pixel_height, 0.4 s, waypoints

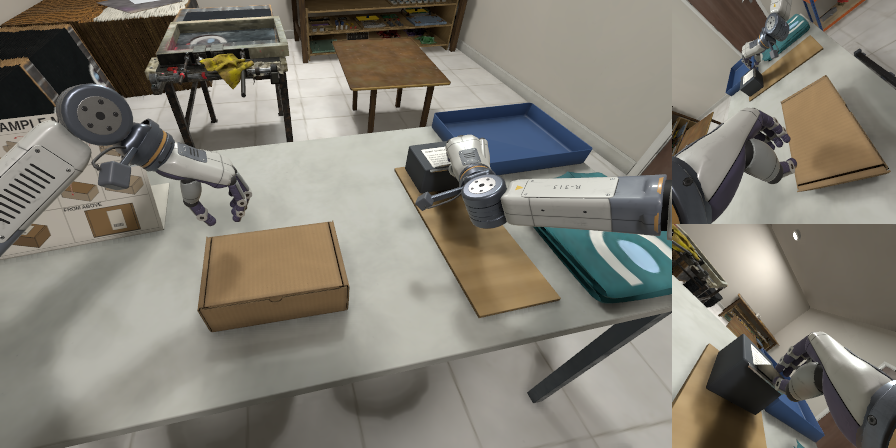R 271 444 627, 23 69 69, -16 -67 72, 6, tips 16 35 124, 21 56 126, 4 57 125, -12 54 122, -28 56 110. L -191 390 396, 0 100 0, -94 0 -35, 26, tips 15 -26 124, 21 -67 125, 4 -68 125, -12 -68 122, -27 -70 109. Base. Head -12 46. Camera 556, 0 72 69, 100 0 0

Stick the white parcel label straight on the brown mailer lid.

R454159118500500500494t500506500i500494500m500493500r500498499l500496500 L222215165500500500501t500501500i500500500m500500500r500500500l500500500 B500500500
